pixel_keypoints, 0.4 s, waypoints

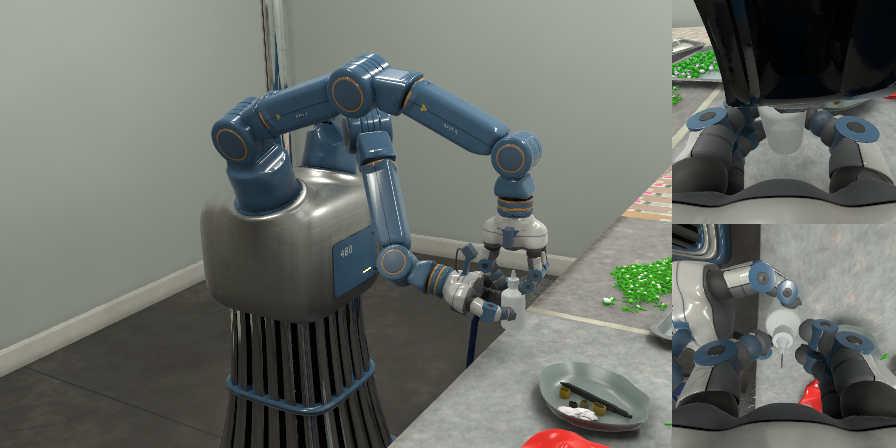R 307 93 1359, 4 96 29, 89 10 -45, 25, tips 0 -25 115, 15 23 118, -15 23 117. L 305 145 1385, 86 30 -41, -49 28 -83, 33, tips 0 28 115, 16 -27 117, -15 -28 117. Camera 1403, -4 -95 -30

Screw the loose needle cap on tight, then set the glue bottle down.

R680479500667580490688576510t500500500i500500500m500500500 L608587500667627504674615496t500479488i501516493m500519491
